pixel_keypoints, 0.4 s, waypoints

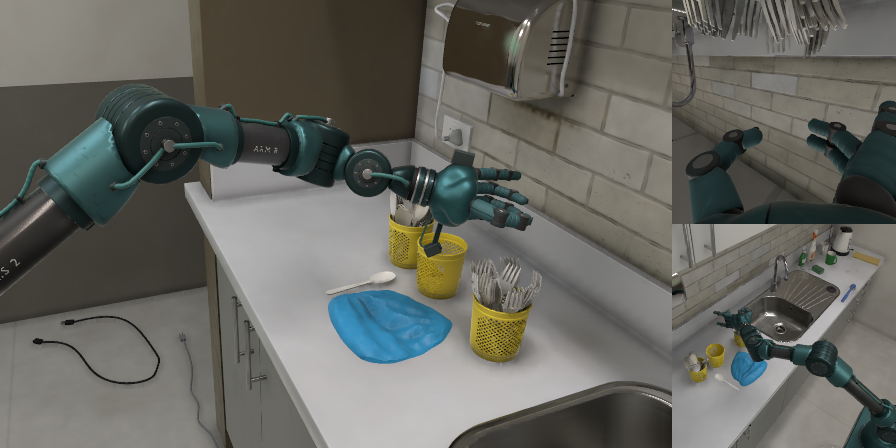R 289 -16 937, 96 26 -5, 13 -31 94, 52, tips 0 -35 132, 35 103 129, 12 35 135, -12 35 136, -35 102 129. Camera 615, 3 -90 -43

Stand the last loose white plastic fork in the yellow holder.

R595396460672461483658428493t500491507i500500500m500506507r500506507l500500499
